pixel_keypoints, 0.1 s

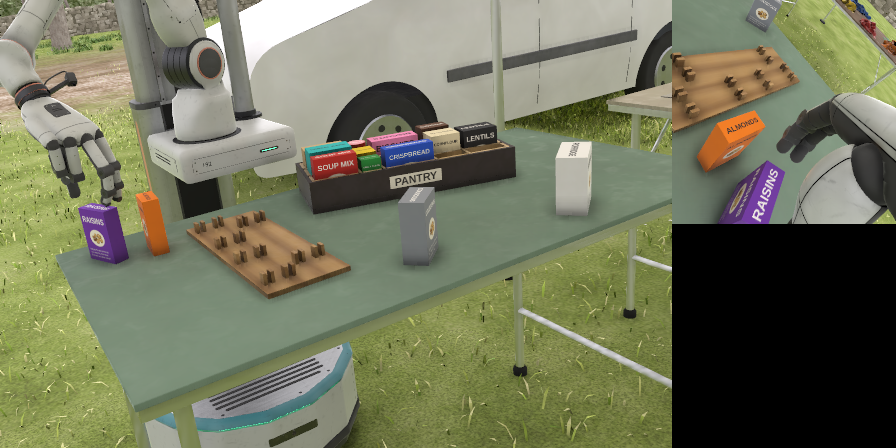R -477 -64 1342, 12 93 34, 80 11 -59, 97, tips 21 7 177, 34 126 178, 9 126 178, -14 57 94, -31 55 84. Base. Camera 491, -12 -93 -34

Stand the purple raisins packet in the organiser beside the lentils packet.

R241362501240447502276456500t500500500i500500500m500500500r500499499l500500500 B500500500
